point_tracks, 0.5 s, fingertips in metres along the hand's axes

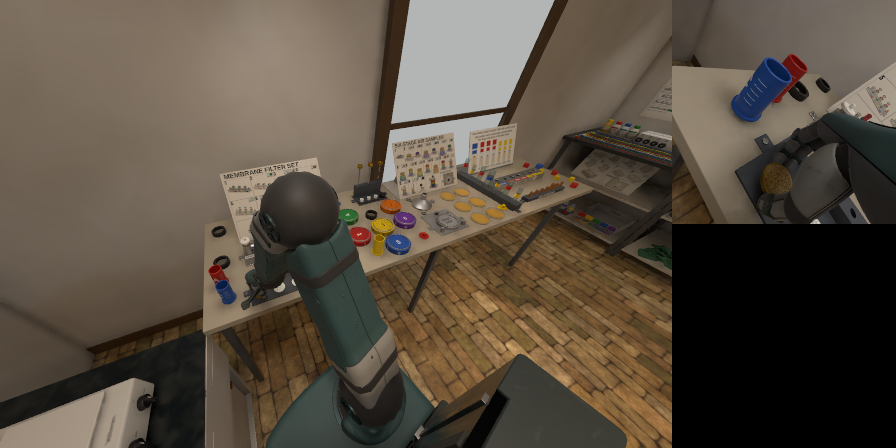R -263 238 774, -1 75 66, -69 -48 53, 34, tips 15 22 124, 24 70 125, 7 71 125. Base. Head -38 41. Camera 709, 0 -76 -65
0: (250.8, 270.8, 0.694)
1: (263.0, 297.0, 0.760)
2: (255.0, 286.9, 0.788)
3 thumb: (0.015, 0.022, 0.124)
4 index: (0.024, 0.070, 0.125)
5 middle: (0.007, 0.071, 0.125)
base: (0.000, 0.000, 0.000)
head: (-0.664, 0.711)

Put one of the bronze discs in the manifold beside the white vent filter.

0: (247.9, 257.6, 0.685)
1: (259.7, 284.3, 0.752)
2: (254.2, 277.3, 0.774)
3 thumb: (0.016, 0.032, 0.122)
4 index: (0.023, 0.066, 0.125)
5 middle: (0.006, 0.065, 0.124)
